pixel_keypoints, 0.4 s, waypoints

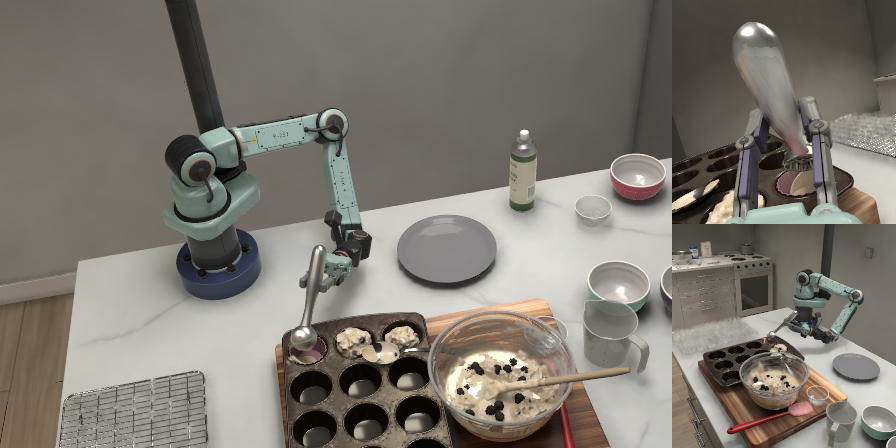R -36 104 1561, -40 31 -86, -92 -18 36, 26. Camera 1266, -11 -74 -66

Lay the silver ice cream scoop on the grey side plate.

R510516485488562491477558486
